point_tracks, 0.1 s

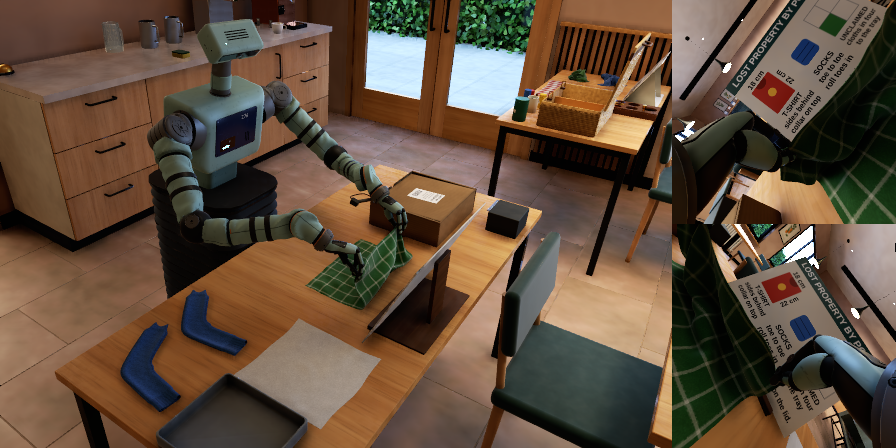R 53 136 1485, 30 92 27, 94 -22 -27, 0, tips 11 45 102, 17 33 102, 2 46 109. L 201 21 1692, 29 91 28, -66 -2 75, 0, tips 13 -38 104, 18 -42 106, 4 -35 104. Base. Camera 968, 2 -87 -50
0: (341.5, 232.7, 1.452)
1: (350.8, 273.1, 1.487)
2: (357.7, 271.6, 1.482)
3: (0.011, 0.045, 0.102)
4: (0.017, 0.033, 0.102)
5: (0.002, 0.046, 0.109)
10: (388.9, 194.1, 1.658)
11: (396.6, 229.6, 1.700)
12: (401.4, 229.7, 1.685)
13: (0.013, -0.038, 0.104)
14: (0.018, -0.042, 0.106)
15: (0.004, -0.035, 0.104)
base: (0.000, 0.000, 0.000)

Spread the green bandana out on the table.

0: (324.1, 231.9, 1.488)
1: (336.2, 271.5, 1.518)
2: (342.7, 269.6, 1.512)
3: (0.018, 0.072, 0.084)
4: (0.014, 0.017, 0.091)
5: (0.005, 0.026, 0.097)
10: (374.2, 194.5, 1.691)
11: (384.6, 229.2, 1.727)
12: (389.1, 228.9, 1.711)
13: (0.018, -0.069, 0.083)
14: (0.014, -0.017, 0.091)
15: (0.005, -0.026, 0.098)
